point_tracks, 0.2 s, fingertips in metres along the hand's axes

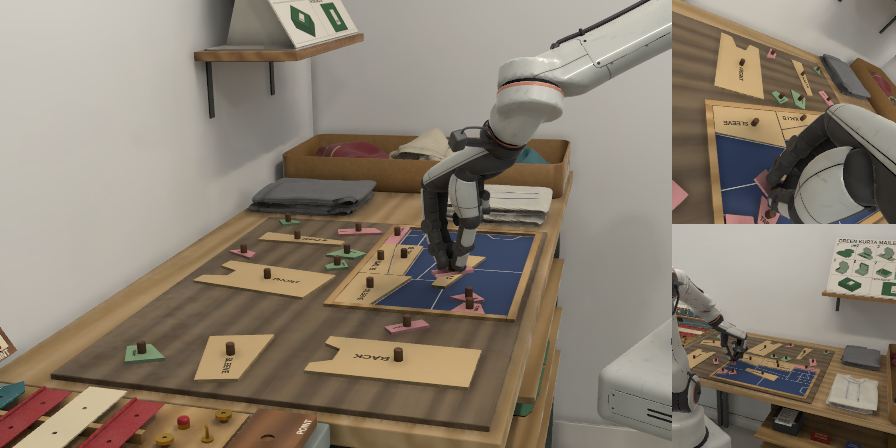R 178 49 1358, 4 97 26, -53 -20 82, 1, tips 21 56 177, 34 78 179, 9 78 178, -14 58 89, -30 57 81. Base. Camera 503, -3 -96 -27
0: (452.5, 177.7, 1.327)
1: (457.2, 257.1, 1.349)
2: (448.2, 253.9, 1.366)
3 thumb: (0.021, 0.056, 0.177)
4 index: (0.034, 0.078, 0.179)
5 middle: (0.009, 0.078, 0.178)
6 ring: (-0.014, 0.058, 0.089)
7 little: (-0.030, 0.057, 0.081)
base: (0.000, 0.000, 0.000)

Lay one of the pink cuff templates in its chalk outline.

0: (452.2, 170.6, 1.373)
1: (456.5, 247.0, 1.398)
2: (446.9, 244.4, 1.413)
3 thumb: (0.021, 0.059, 0.176)
4 index: (0.034, 0.076, 0.178)
5 middle: (0.009, 0.077, 0.177)
7 little: (-0.030, 0.056, 0.081)
